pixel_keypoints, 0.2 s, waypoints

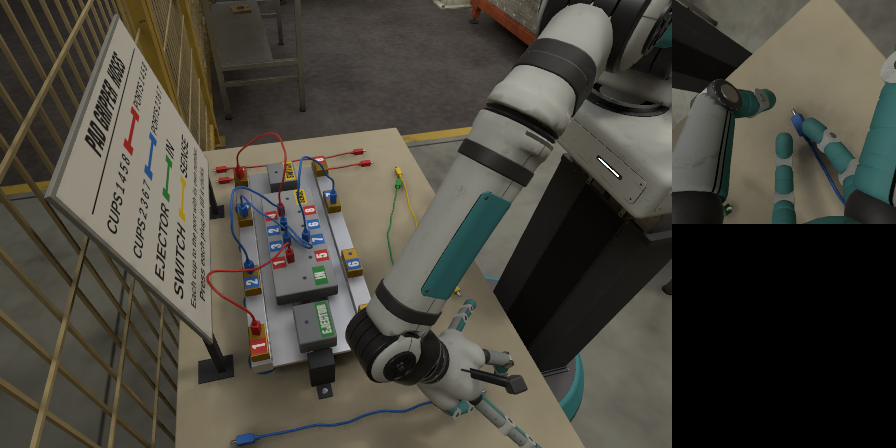R 225 241 618, 68 42 60, -72 56 42, 36, tips 0 -26 147, 112 -37 129, 15 21 147, -15 21 147, -113 -36 129. Base. Camera 668, 1 -69 -73

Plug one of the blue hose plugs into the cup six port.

R604711509662724506627746509t500500500i499500500m500500500r500500500l500500499 B500500500
